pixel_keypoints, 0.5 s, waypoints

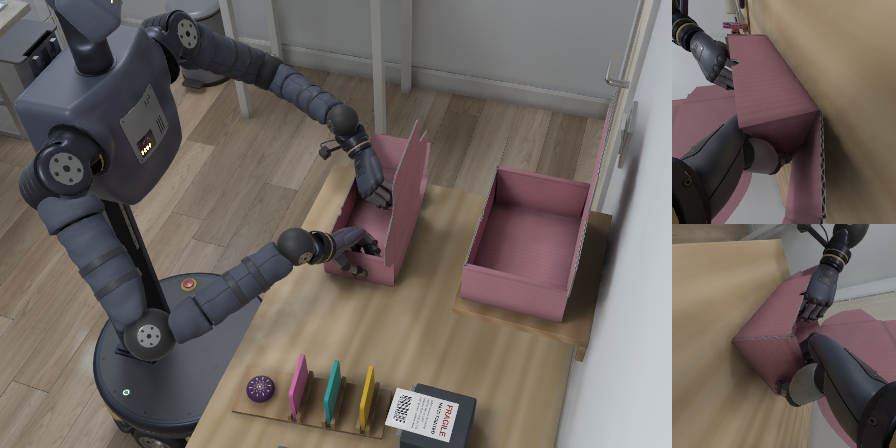R 59 90 1628, 60 63 50, 29 -75 60, 9, tips 12 33 123, 20 58 124, 4 57 126, -12 56 121, -28 54 109. L 137 -52 1768, 79 50 36, 22 -77 60, 0, tips 12 -41 124, 21 -54 125, 4 -54 125, -13 -54 122, -27 -53 109. Base. Camera 1313, -6 -67 -74

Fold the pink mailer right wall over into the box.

R493513494526568499528556495t507533485i500482493m501487494r500496499l501498500 L519431508560466507558476507t504485494i500506498m500504498r500502499l500502500 B500500500
